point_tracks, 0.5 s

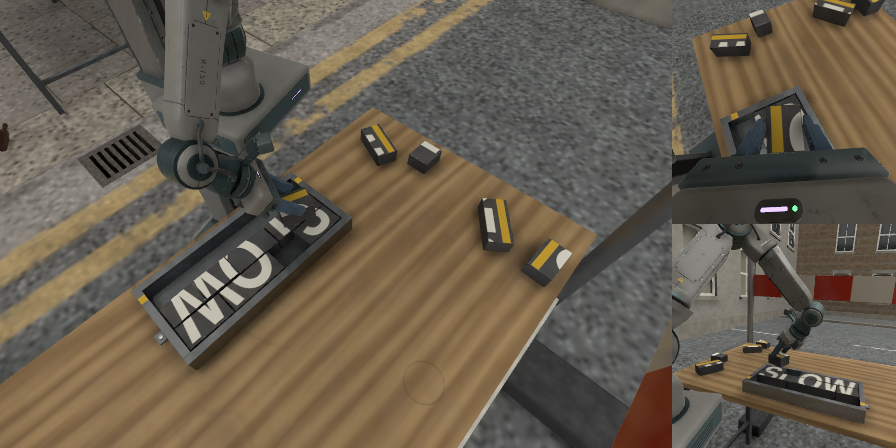R -86 -51 712, 60 19 78, 44 74 -51, 53. Base. Camera 698, -2 -56 -83
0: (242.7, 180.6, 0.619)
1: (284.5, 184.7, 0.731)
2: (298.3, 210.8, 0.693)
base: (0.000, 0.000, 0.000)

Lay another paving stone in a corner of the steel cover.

0: (240.5, 162.8, 0.658)
1: (271.1, 165.7, 0.776)
2: (289.9, 180.5, 0.752)
